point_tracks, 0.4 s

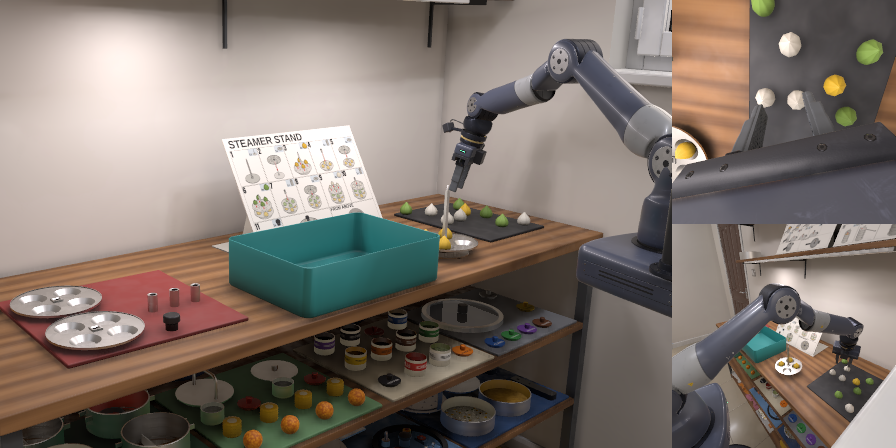R 329 -105 2134, -26 90 34, 44 -20 87, 46. Base. Camera 543, 3 -97 -26
0: (469.9, 142.8, 2.093)
1: (452.1, 186.2, 2.105)
2: (459.6, 182.3, 2.163)
base: (0.000, 0.000, 0.000)

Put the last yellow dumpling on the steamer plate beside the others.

0: (479.6, 152.5, 2.160)
1: (460.5, 193.7, 2.174)
2: (467.0, 189.4, 2.233)
